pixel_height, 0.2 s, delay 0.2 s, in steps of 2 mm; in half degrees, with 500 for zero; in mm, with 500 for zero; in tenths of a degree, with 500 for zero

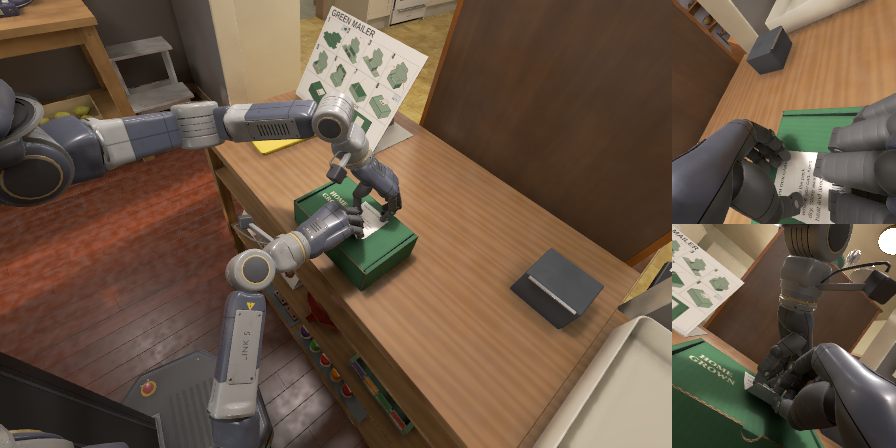R 60 520 420, 55 70 45, 54 -71 44, 0, tips 16 43 124, 22 53 124, 4 55 124, -12 53 120, -28 53 109. L 119 531 469, -4 100 1, -98 -4 18, 39, tips 15 -20 124, 21 -74 126, 4 -74 125, -12 -75 122, -27 -77 109. Base. Camera 1485, 6 77 63, 100 -7 0

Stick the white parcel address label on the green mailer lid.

R346224482500500500500t502512496i499491496m500496499r500500500l500501500 L370213473499500492501t501500500i500499500m500499501r500499500l500499500 B500500500
